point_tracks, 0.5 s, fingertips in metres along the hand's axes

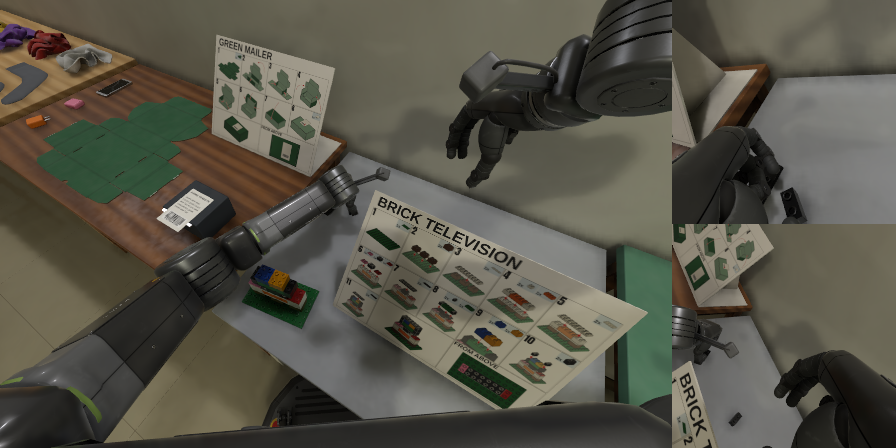R 193 -89 402, 0 59 81, -7 -81 59, 46, tips 15 16 125, 24 77 125, 6 77 126, -10 40 66, -22 39 60. L 46 -63 782, 25 52 81, 19 80 -57, 28, tips 16 -17 106, 16 -77 107, 6 -44 74, -10 -40 66, -21 -39 60. Base. Camera 635, 0 -59 -81
0: (505.9, 81.5, 0.305)
1: (472.9, 178.8, 0.383)
2: (457.0, 148.8, 0.422)
3 thumb: (0.015, 0.016, 0.125)
4 index: (0.024, 0.077, 0.125)
5 middle: (0.006, 0.077, 0.126)
6 ring: (-0.010, 0.040, 0.066)
7 little: (-0.022, 0.039, 0.060)
10: (341.5, 173.4, 0.684)
11: (352.9, 207.6, 0.768)
12: (349.1, 195.2, 0.795)
13 thumb: (0.016, -0.017, 0.106)
14 index: (0.016, -0.077, 0.107)
15 middle: (0.006, -0.044, 0.074)
16 ring: (-0.010, -0.040, 0.066)
17 little: (-0.021, -0.039, 0.060)
base: (0.000, 0.000, 0.000)

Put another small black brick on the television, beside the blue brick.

0: (506.0, 81.5, 0.305)
1: (473.0, 178.8, 0.383)
2: (457.1, 148.8, 0.422)
5 middle: (0.007, 0.078, 0.125)
7 little: (-0.021, 0.039, 0.060)
10: (341.2, 183.1, 0.712)
11: (352.5, 215.1, 0.796)
12: (348.9, 202.9, 0.823)
